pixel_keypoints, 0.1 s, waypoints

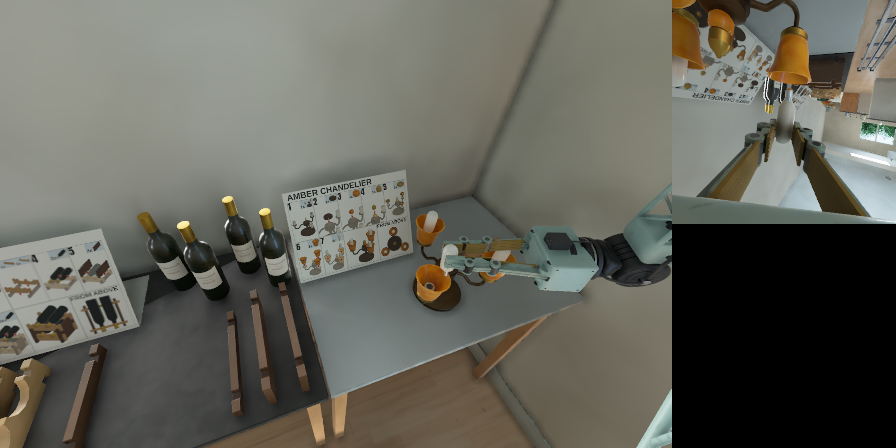R 270 69 629, -98 -1 18, -14 68 -72, 30. Base. Camera 780, 0 -72 -69

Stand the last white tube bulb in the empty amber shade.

R667572494611538508609558519 B500500501
